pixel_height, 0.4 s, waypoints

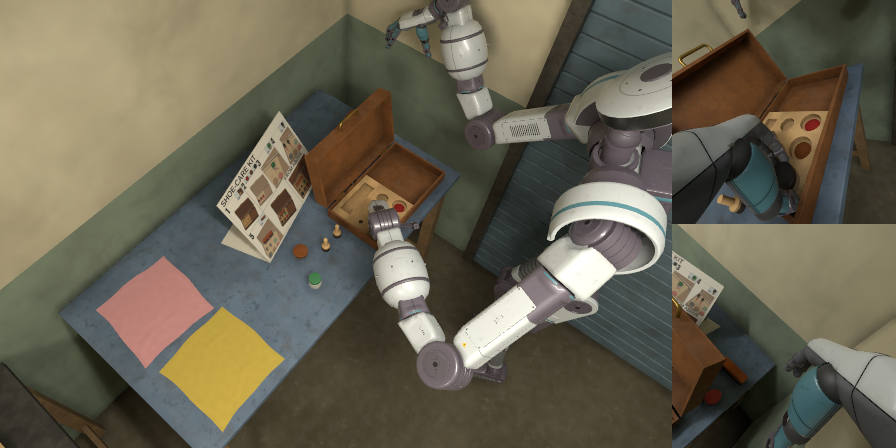R 249 1264 1486, 0 100 0, -93 0 38, 119, tips 21 -14 152, 30 130 154, 6 130 155. L 140 1549 927, -1 100 0, 14 0 -99, 44, tips 22 -25 153, 30 -89 154, 6 -90 154. Base. Camera 1608, 0 85 52, 100 0 0

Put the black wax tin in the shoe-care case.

R408047343 L378227054500500500485t500496499i500503499m500502500
